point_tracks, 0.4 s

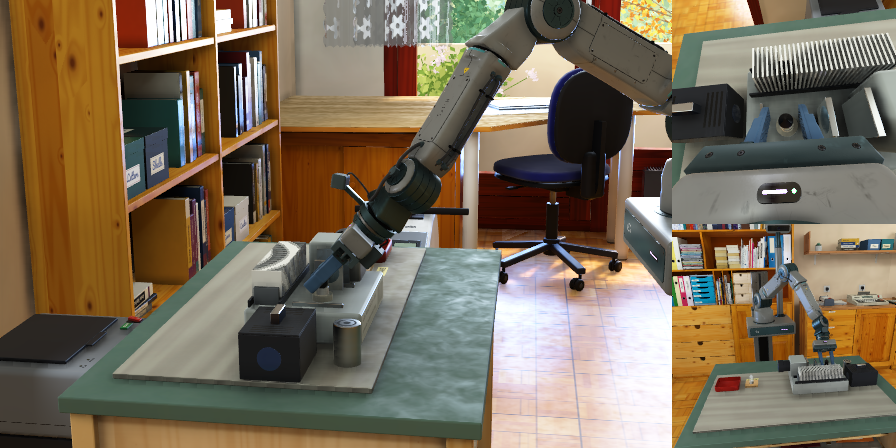R -32 90 1679, -68 67 30, 19 -23 95, 41. Camera 1317, -1 -97 -23
0: (366.3, 229.3, 1.643)
1: (311.4, 284.1, 1.650)
2: (319.2, 273.6, 1.707)

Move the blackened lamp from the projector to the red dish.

0: (365.6, 228.2, 1.643)
1: (313.0, 281.1, 1.663)
2: (317.3, 275.3, 1.695)
